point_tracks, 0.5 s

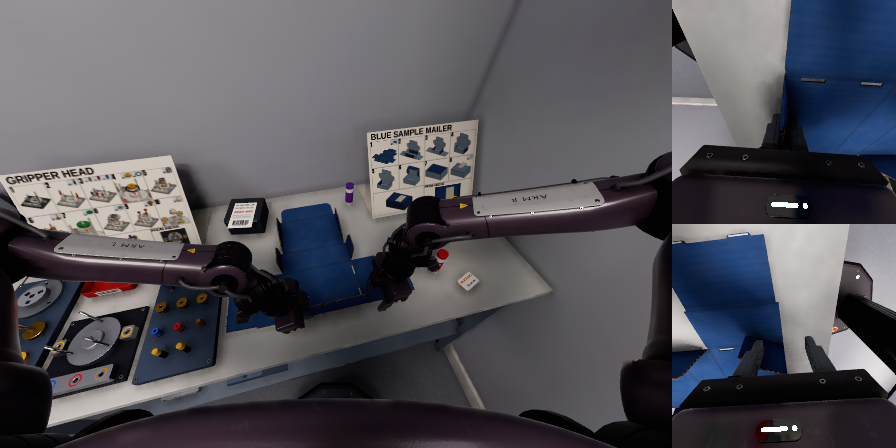R 112 188 595, -17 68 71, 22 73 -65, 59. L -77 232 591, 35 49 80, -23 -78 58, 11. Base. Head 0 49. Camera 624, 0 -66 -75
0: (393.1, 269.7, 0.510)
1: (372.2, 280.3, 0.621)
2: (382.3, 308.3, 0.570)
10: (281.3, 301.1, 0.495)
11: (305.0, 305.0, 0.600)
12: (306.8, 316.9, 0.582)
base: (0.000, 0.000, 0.000)
head: (0.001, 0.852)

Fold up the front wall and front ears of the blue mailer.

0: (367.9, 279.2, 0.516)
1: (345.9, 285.8, 0.624)
2: (353.4, 314.8, 0.577)
10: (281.2, 301.3, 0.496)
11: (305.2, 307.5, 0.597)
12: (306.3, 315.2, 0.586)
head: (-0.001, 0.850)
